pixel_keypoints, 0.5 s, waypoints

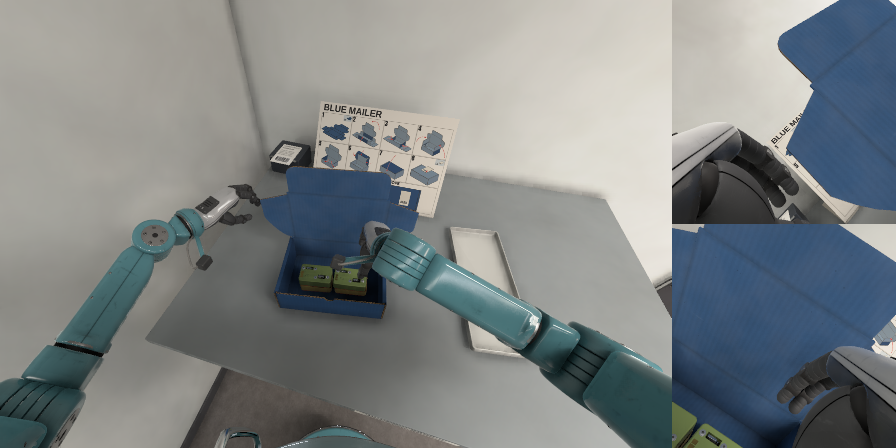R 60 72 595, -18 56 81, 15 -79 59, 66, tips 15 6 125, 21 87 126, 4 87 126. L -210 -36 671, 37 9 93, -43 90 8, 24, tips 15 -27 125, 21 -66 126, 4 -66 125. Base. Head 0 48. Camera 645, 0 -67 -75

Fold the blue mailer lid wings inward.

R634460404579536382579481407t500500500i500500500m500500500 L396384386429426409438395404t500500500m500500500 B500500500
